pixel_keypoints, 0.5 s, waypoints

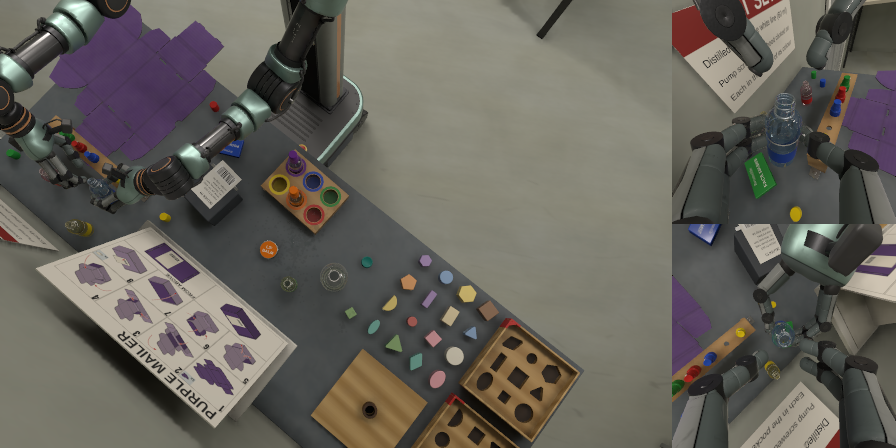R -569 -116 1042, 25 49 84, 24 81 -54, 34, tips 0 -26 145, 12 25 146, -12 25 146. L -541 -80 1110, -85 6 52, 18 -90 40, 30, tips 0 23 144, 12 -24 146, -12 -24 146. Base. Camera 1303, 0 -17 -99

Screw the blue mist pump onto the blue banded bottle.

R196355547228388547247402558t500501500i500500500m500501500 L309426502280426500274445505t500471486i500524491m500524491 B500500500
